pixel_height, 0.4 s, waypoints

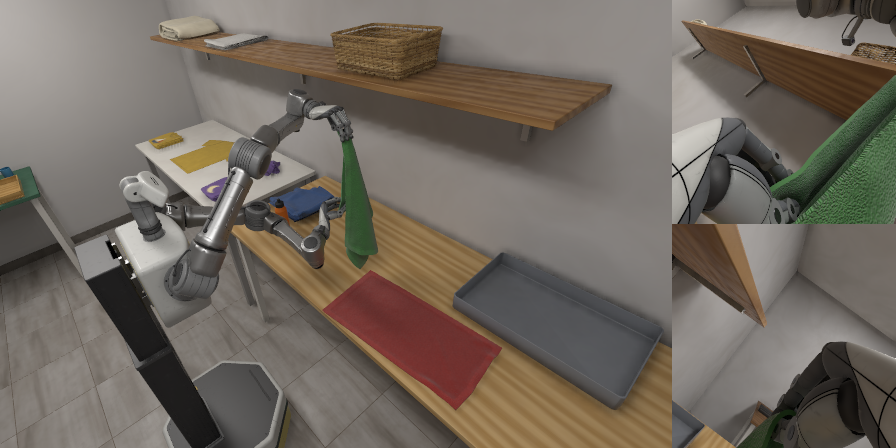R -8 490 1178, 46 77 -45, 55 -64 -54, 0, tips 18 48 133, 21 62 136, 5 57 135, -11 52 132. L -28 765 1195, 89 -8 45, 45 34 -83, 0, tips 18 -45 132, 26 -57 135, 6 -60 135, -11 -54 132. Base. Camera 1131, -5 58 81, 100 9 0

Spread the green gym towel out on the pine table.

R346136642500500500500t503527487i500477490m501493496r500501500 L346202368499500501500t502476489i495518492m500511495r500501500 B500500500
